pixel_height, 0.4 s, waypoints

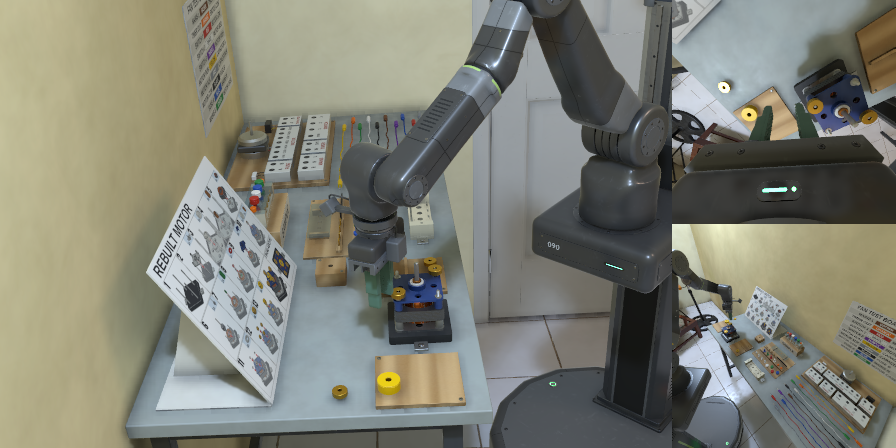R 11 704 1052, 0 100 0, 49 -1 87, 32. Base. Camera 826, -4 47 88, 100 9 0

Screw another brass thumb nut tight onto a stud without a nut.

R365318100499435500500 B501500500
